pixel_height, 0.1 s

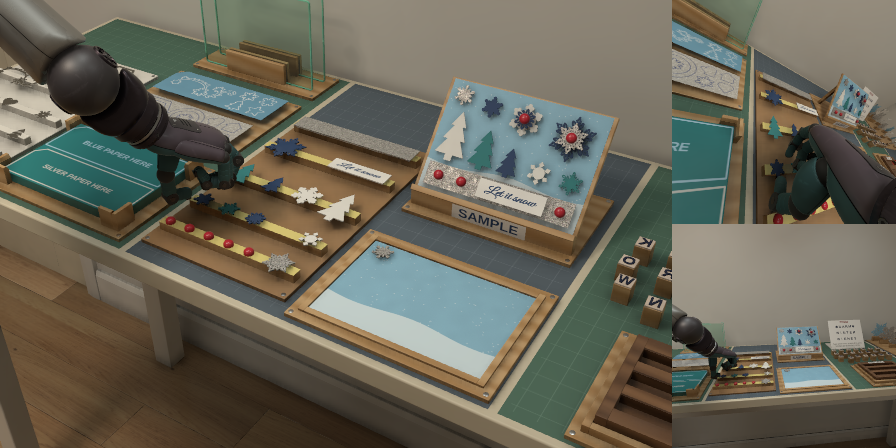R -180 621 940, 5 100 2, 89 -5 45, 17, tips 17 24 106, 17 70 108, 6 43 75, -10 40 66, -21 39 59. Base. Camera 644, -1 58 81, 100 2 0

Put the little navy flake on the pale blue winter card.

R204204008500500500499t500500500i500500500m500500500r500500500l501500499 B500500500
